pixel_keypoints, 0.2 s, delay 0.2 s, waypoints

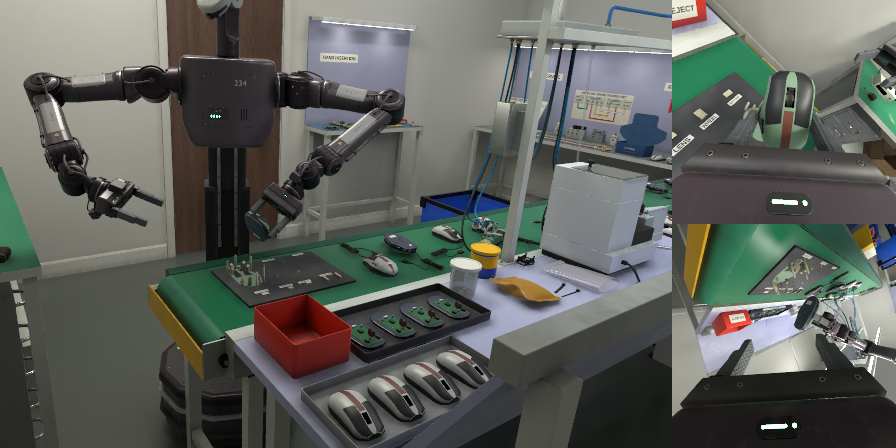R -487 -33 1397, 92 39 10, 14 -54 83, 90. L -210 4 1479, -61 70 -36, -79 -57 23, 75. Base. Camera 642, 6 -95 -32

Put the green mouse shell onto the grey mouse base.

R297475494342490501346468507 L453467488408476496422502474 B500500499
